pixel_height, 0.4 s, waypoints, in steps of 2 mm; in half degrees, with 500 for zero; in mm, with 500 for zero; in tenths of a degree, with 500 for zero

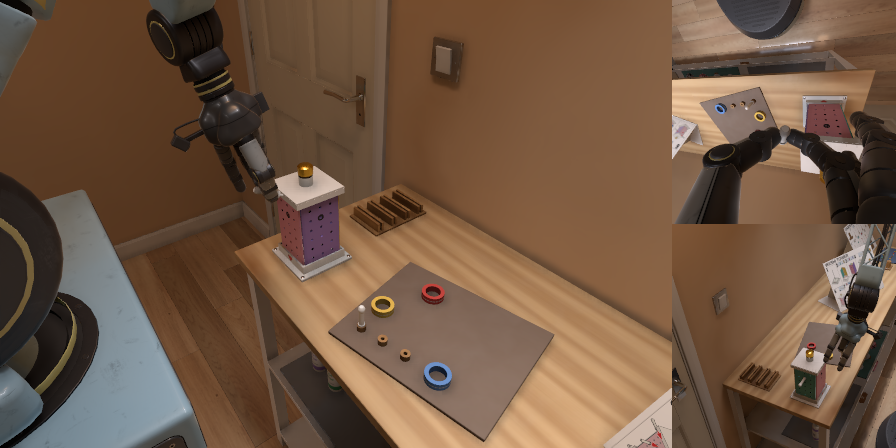R -135 397 686, 33 94 -7, -43 21 88, 4, tips 0 -15 175, 30 94 176, 0 12 177, -30 94 176. Base. Camera 1474, -2 57 82, 100 3 0

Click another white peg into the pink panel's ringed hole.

R251215492515471461496t500513494m500479489r500500500 B500500500
